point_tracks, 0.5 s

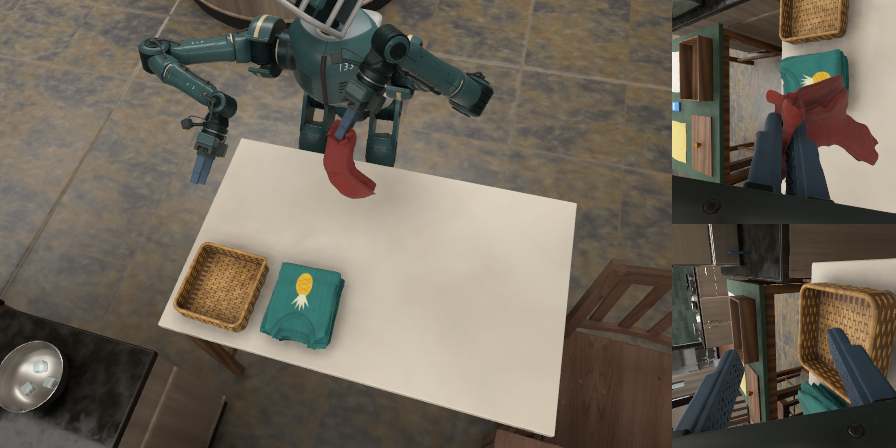R -369 -120 1390, -32 95 5, 0 -6 100, 65. L 14 -197 1117, -45 76 48, 44 -27 85, 5. Base. Camera 1407, -8 -46 -88
0: (211.5, 135.9, 1.383)
1: (193.5, 178.0, 1.347)
2: (201.8, 178.9, 1.432)
10: (368.0, 82.7, 1.059)
11: (343.9, 131.1, 1.127)
12: (338.8, 132.5, 1.106)
base: (0.000, 0.000, 0.000)

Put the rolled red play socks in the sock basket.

0: (214.3, 141.5, 1.376)
1: (196.6, 179.5, 1.313)
2: (193.4, 183.6, 1.393)
10: (368.0, 82.6, 1.059)
11: (343.6, 131.1, 1.126)
12: (338.9, 132.4, 1.107)
